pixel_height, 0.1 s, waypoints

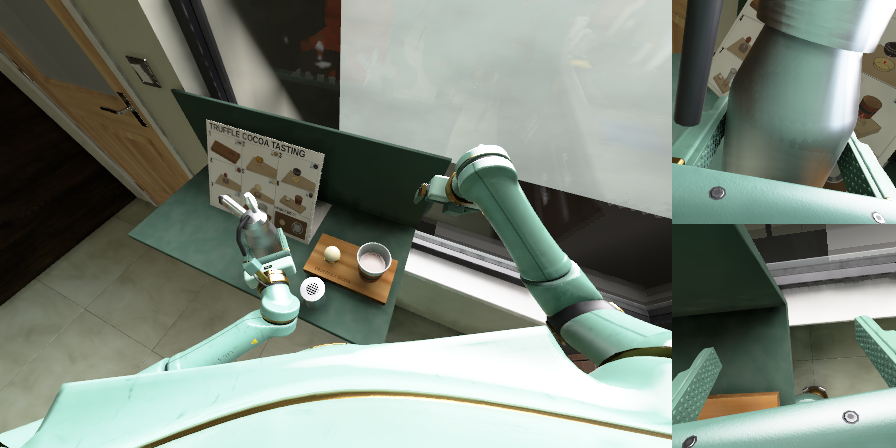R 269 441 370, 12 89 44, 96 1 -28, 110. L -191 509 308, -35 10 93, 93 -2 35, 80. Base. Head -6 55. Camera 661, 0 82 57, 100 0 0

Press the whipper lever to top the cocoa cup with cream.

R441203221500499500500 L279229197510509475482 B500500500 E502499
